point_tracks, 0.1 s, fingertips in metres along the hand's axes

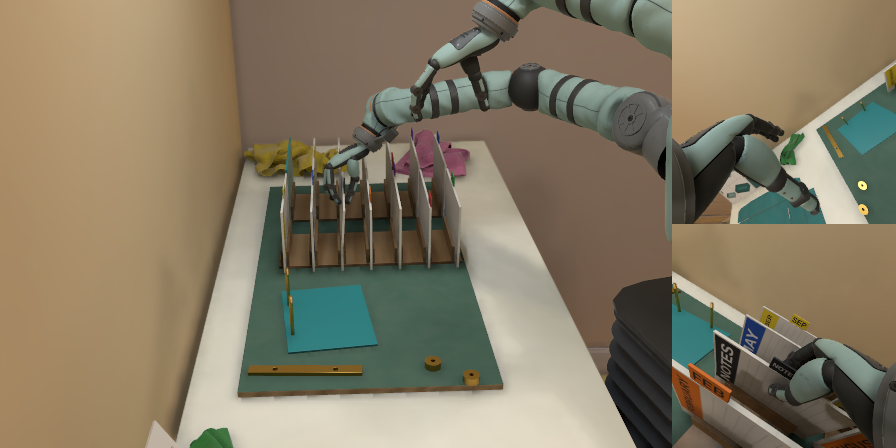R 13 -51 1640, 3 99 10, -100 3 0, 5, tips 13 30 104, 20 47 106, 5 48 105. L 159 -161 1132, 3 90 44, 97 -13 19, 81, tips 13 10 103, 18 -89 104, 3 -90 105. Base. Camera 800, -3 -90 -44
0: (339.8, 137.7, 1.627)
1: (347.7, 197.6, 1.640)
2: (335.4, 197.9, 1.640)
3 thumb: (0.013, 0.030, 0.104)
4 index: (0.020, 0.047, 0.106)
5 middle: (0.005, 0.048, 0.105)
10: (452.3, 19.8, 1.080)
11: (483.8, 103.5, 1.141)
12: (415.1, 110.8, 1.122)
13 thumb: (0.013, 0.010, 0.103)
14 index: (0.018, -0.089, 0.104)
15 middle: (0.003, -0.090, 0.105)
base: (0.000, 0.000, 0.000)

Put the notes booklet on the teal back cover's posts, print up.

0: (339.9, 137.6, 1.627)
1: (346.6, 197.5, 1.640)
2: (336.6, 197.8, 1.640)
3 thumb: (0.012, 0.034, 0.104)
4 index: (0.020, 0.042, 0.106)
5 middle: (0.005, 0.043, 0.105)
10: (452.2, 20.0, 1.080)
11: (483.7, 103.6, 1.141)
12: (414.9, 110.9, 1.122)
